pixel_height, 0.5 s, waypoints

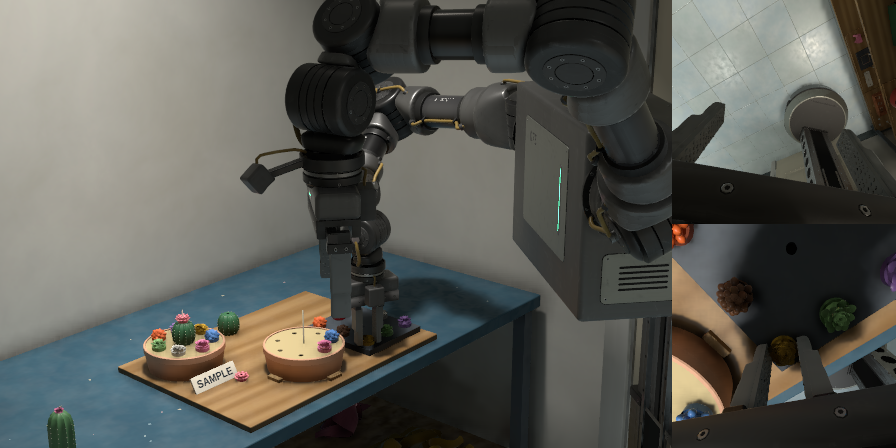R 42 857 1945, 0 100 0, 92 0 38, 26. L -10 446 1151, 0 100 0, -11 0 99, 110. Camera 897, -1 31 95, 100 2 0

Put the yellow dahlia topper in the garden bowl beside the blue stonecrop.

R325299123500500500497 L334285451500500500500
